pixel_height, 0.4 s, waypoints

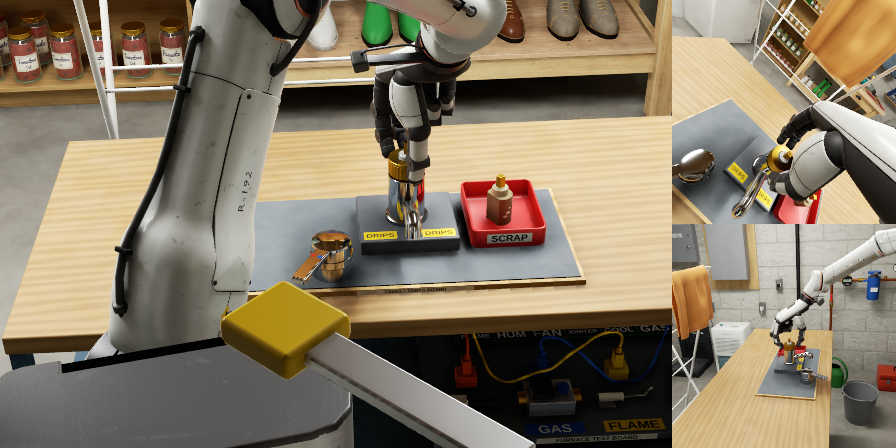R 70 730 1289, 1 100 0, -26 0 97, 55, tips 21 28 176, 34 104 178, 9 105 177, -14 57 94, -30 56 84. Camera 858, -2 54 84, 100 3 0

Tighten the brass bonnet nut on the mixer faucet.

R405156128499426502501t500500500i500499500m500501501r500499500l500500500
